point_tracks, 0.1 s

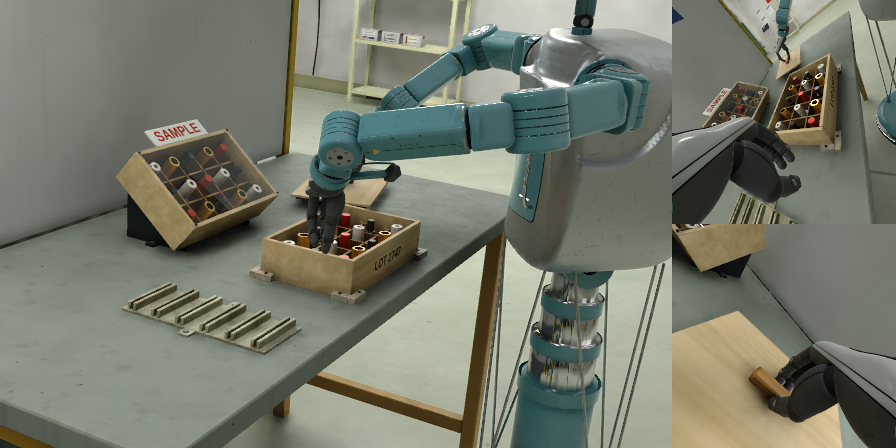R 23 -114 2278, -11 94 31, -97 -18 19, 14, tips 15 34 124, 23 62 125, 6 63 125. L -22 29 1540, -8 95 30, 29 31 -90, 19, tips 15 -30 124, 24 -64 126, 6 -64 125. Base. Camera 628, 8 -95 -30
0: (350.5, 128.0, 2.241)
1: (351.3, 177.4, 2.275)
2: (338.0, 175.1, 2.281)
3: (0.015, 0.034, 0.124)
4: (0.023, 0.062, 0.125)
5: (0.006, 0.063, 0.125)
10: (327.3, 169.7, 1.504)
11: (325.2, 244.3, 1.523)
12: (318.6, 236.5, 1.558)
13: (0.015, -0.030, 0.124)
14: (0.024, -0.064, 0.126)
15: (0.006, -0.064, 0.125)
base: (0.000, 0.000, 0.000)

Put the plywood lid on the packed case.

0: (351.3, 122.8, 2.196)
1: (349.2, 172.7, 2.232)
2: (341.1, 171.2, 2.236)
3: (0.017, 0.055, 0.117)
4: (0.022, 0.051, 0.121)
5: (0.006, 0.054, 0.121)
10: (327.3, 169.9, 1.504)
11: (325.2, 244.5, 1.523)
12: (318.6, 236.7, 1.558)
